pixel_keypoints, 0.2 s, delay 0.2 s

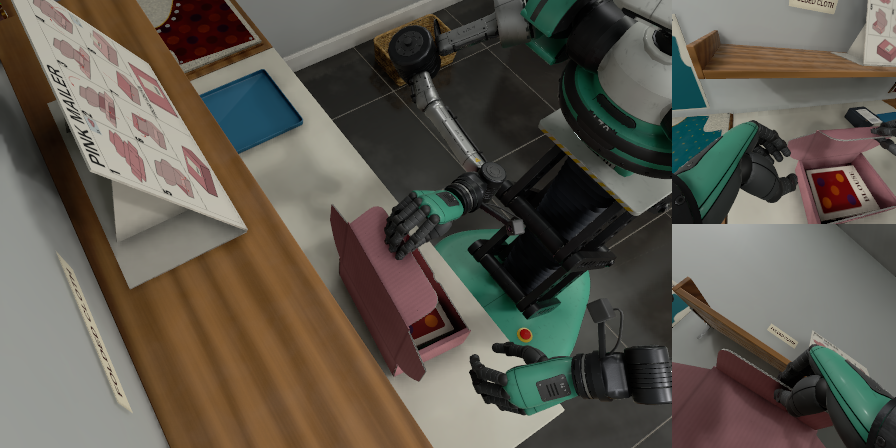R 110 46 932, -71 70 11, -37 -24 -90, 0, tips 15 39 124, 22 51 126, 4 51 125, -12 50 121, -27 50 109. L 235 204 847, -35 -11 93, 85 -46 27, 26, tips 15 -26 124, 21 -67 125, 4 -67 125, -13 -68 121, -28 -70 109. Base. Camera 1884, 1 -51 -86

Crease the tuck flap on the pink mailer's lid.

R614460484565538493561536493t503532484i497480491m501492496r500497498l501498499 L705741500t500501500i500500500m500500500r500500500l500500500 B500500500
